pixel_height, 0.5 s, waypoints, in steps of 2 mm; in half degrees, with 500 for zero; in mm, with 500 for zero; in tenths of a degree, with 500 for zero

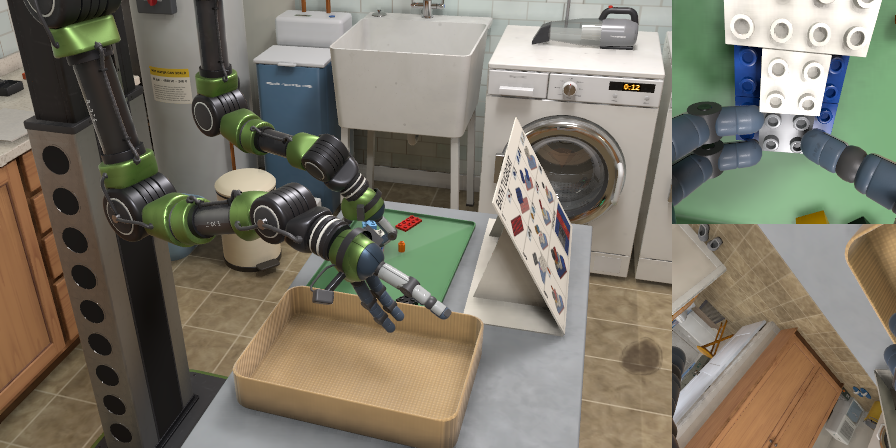R 88 618 838, 68 69 -22, -38 60 70, 126, tips 0 -75 146, 12 74 147, -12 74 147. L 35 838 1363, 4 100 -1, 99 -4 -15, 21, tips 0 18 128, 12 -20 131, -12 -20 131. Base. Camera 1676, -2 49 87, 100 3 0

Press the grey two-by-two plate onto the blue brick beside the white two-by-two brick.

R413313529t500500500i500500500m500500500 L364255415500500500485t500485490i500513494m500513494 B500500500
